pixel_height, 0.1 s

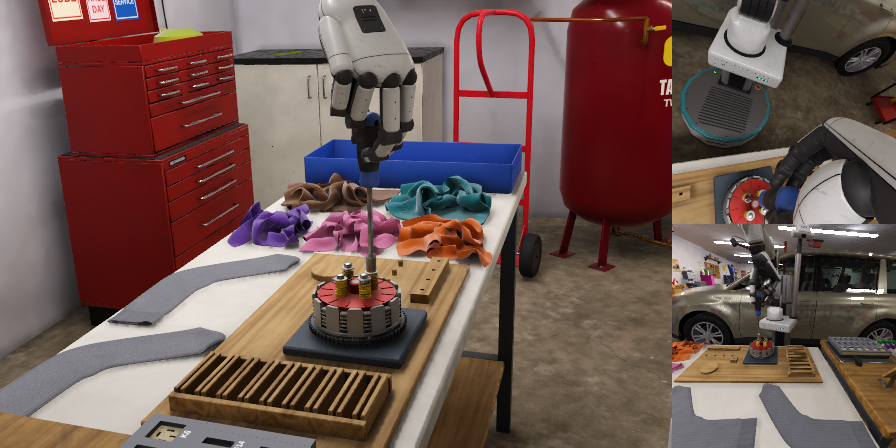R 36 204 1007, -16 94 29, 45 33 -83, 25, tips 21 43 176, 34 88 178, 9 91 177, -15 60 79, -31 59 72. Base. Camera 506, -1 30 95, 100 4 0

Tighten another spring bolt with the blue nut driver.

R367139302500489501499t500499500i500501500m500501500r500500500l501500500 B500500500
